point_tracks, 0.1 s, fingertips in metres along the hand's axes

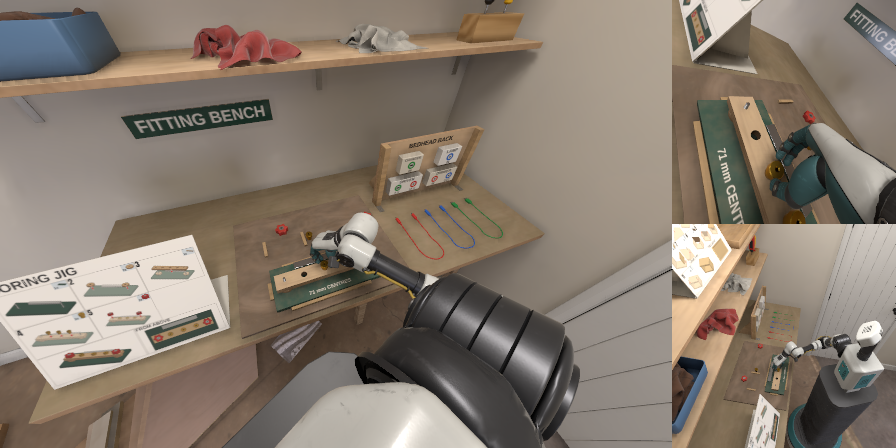R -37 121 726, -1 69 72, -86 -38 34, 26, tips 15 24 124, 24 67 126, 7 65 125, -10 42 56, -22 41 51. Base. Head -42 46. Camera 699, 0 -69 -72
0: (322.4, 236.3, 0.639)
1: (329.5, 263.4, 0.718)
2: (317.5, 257.2, 0.734)
3 thumb: (0.015, 0.024, 0.124)
4 index: (0.024, 0.067, 0.126)
5 middle: (0.007, 0.065, 0.125)
6 ring: (-0.010, 0.042, 0.056)
7 little: (-0.022, 0.041, 0.051)
base: (0.000, 0.000, 0.000)
head: (-0.741, 0.807)

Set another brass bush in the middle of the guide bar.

0: (319.0, 228.2, 0.639)
1: (330.2, 257.5, 0.714)
2: (311.6, 248.7, 0.738)
3 thumb: (0.015, 0.014, 0.124)
4 index: (0.024, 0.080, 0.126)
5 middle: (0.007, 0.080, 0.125)
6 ring: (-0.010, 0.041, 0.062)
7 little: (-0.021, 0.039, 0.055)
